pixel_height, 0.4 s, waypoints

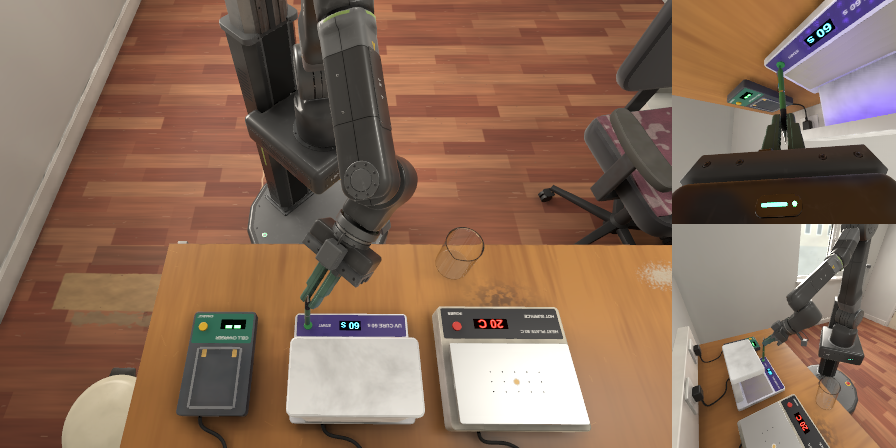R -41 600 203, -50 67 -55, 74 0 -67, 8. Camera 733, 0 87 49, 100 1 0

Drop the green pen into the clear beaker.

R321286165501491499492
